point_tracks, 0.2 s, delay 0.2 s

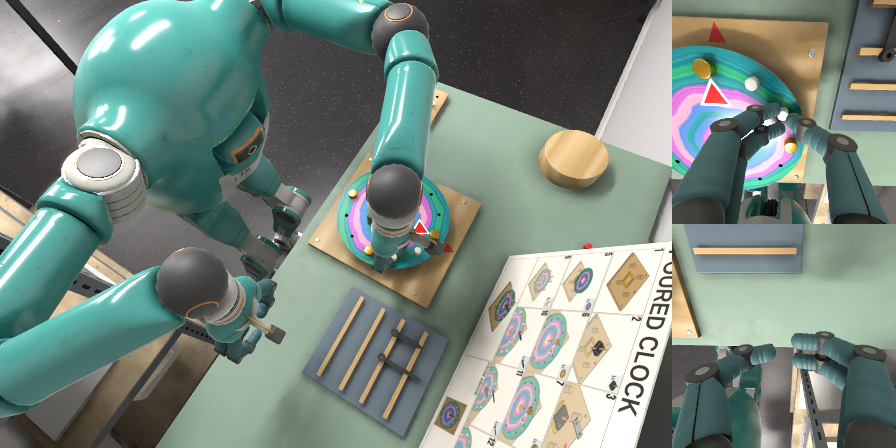R -125 158 627, 11 41 90, -46 83 -32, 15, tips 0 -17 130, 12 15 130, -12 16 130. L 101 56 722, 11 42 90, -54 79 -30, 2, tips 0 11 146, 12 -12 147, -12 -5 145. Base. Camera 1594, -10 -42 -90
0: (230.2, 305.6, 0.519)
1: (262.3, 312.7, 0.633)
2: (250.7, 332.7, 0.622)
3: (0.000, -0.017, 0.130)
4: (0.012, 0.015, 0.130)
5: (-0.012, 0.016, 0.130)
10: (391.4, 226.7, 0.614)
11: (387.0, 258.3, 0.719)
12: (392.9, 248.5, 0.726)
13: (0.000, 0.011, 0.146)
14: (0.012, -0.012, 0.147)
15: (-0.012, -0.005, 0.145)
base: (0.000, 0.000, 0.000)

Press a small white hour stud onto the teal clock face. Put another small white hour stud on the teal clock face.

0: (230.6, 305.8, 0.519)
1: (262.6, 312.9, 0.633)
2: (251.0, 332.8, 0.622)
3: (0.000, -0.016, 0.129)
5: (-0.012, 0.016, 0.131)
10: (391.8, 227.0, 0.615)
11: (387.0, 259.0, 0.720)
12: (393.6, 248.1, 0.727)
13: (0.000, 0.012, 0.146)
14: (0.012, -0.013, 0.147)
15: (-0.012, -0.007, 0.145)
